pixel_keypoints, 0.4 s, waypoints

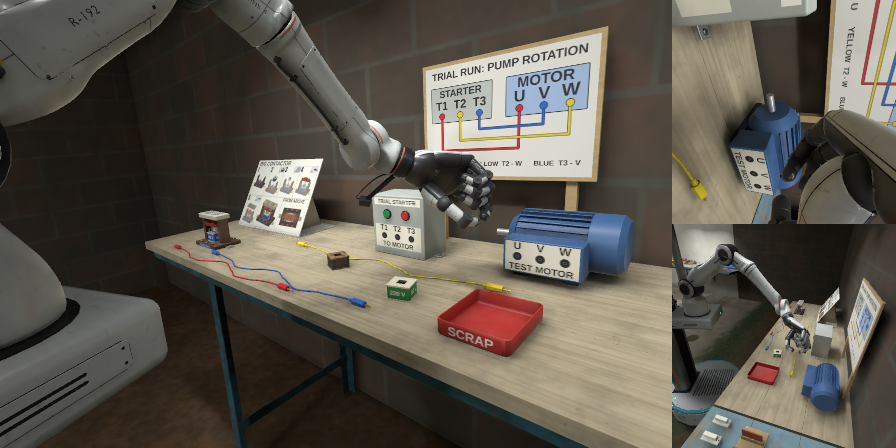R 303 -4 752, 62 69 -39, 71 -26 65, 8, tips 24 45 154, 25 89 156, 9 62 105, -14 57 94, -30 55 84. Base. Camera 1111, -8 -97 -22

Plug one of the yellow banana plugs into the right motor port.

R615502505657564503661559498t500500499i500500500m500500500r499500500l500500499
